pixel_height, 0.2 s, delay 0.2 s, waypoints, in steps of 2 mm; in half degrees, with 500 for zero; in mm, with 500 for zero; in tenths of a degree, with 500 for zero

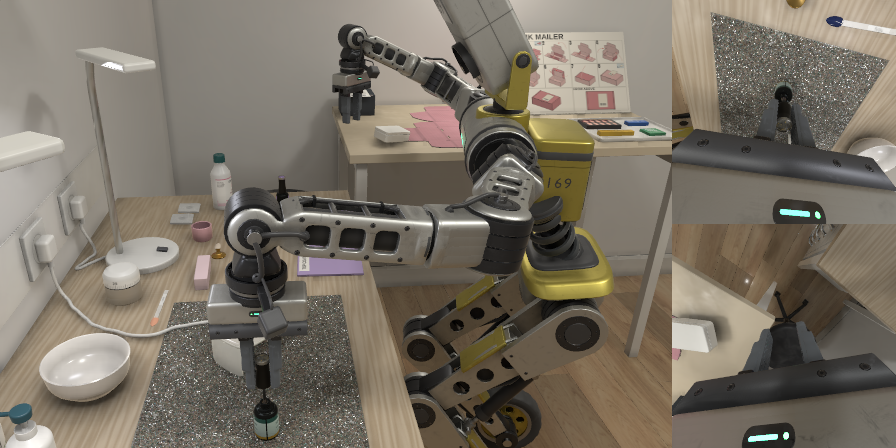R 42 395 1559, 0 100 0, -62 0 -78, 35. L -89 468 573, 0 100 0, -100 0 -8, 18. Base. Camera 1314, 0 42 91, 100 0 0

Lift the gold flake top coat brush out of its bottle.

R351116459499500500500 L261359435500500500482 B500500500
